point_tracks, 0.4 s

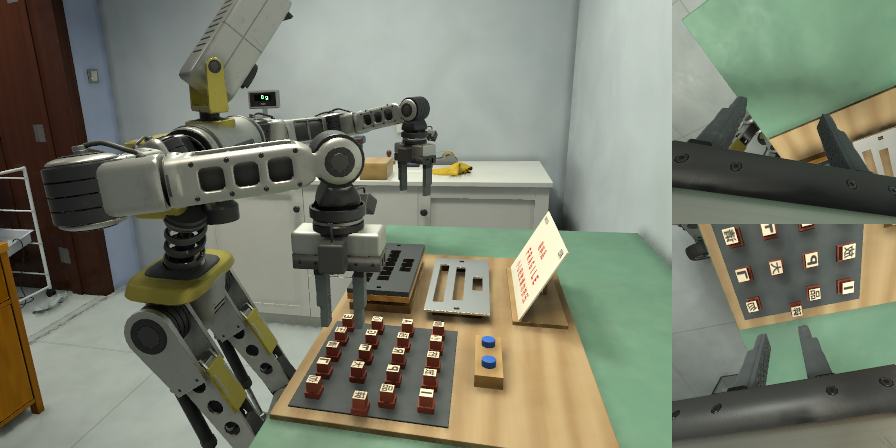R 9 121 664, 5 96 28, 97 2 -24, 33. L 211 -95 1363, 4 96 28, 56 21 -80, 80. Base. Camera 448, -5 -96 -28
0: (337.5, 227.8, 0.631)
1: (322.1, 314.3, 0.671)
2: (361.6, 317.0, 0.658)
10: (413.6, 142.6, 1.330)
11: (426.8, 190.4, 1.323)
12: (401.3, 184.8, 1.404)
base: (0.000, 0.000, 0.000)

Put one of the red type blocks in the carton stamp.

0: (345.2, 262.4, 0.640)
1: (329.5, 345.6, 0.680)
2: (368.5, 349.3, 0.666)
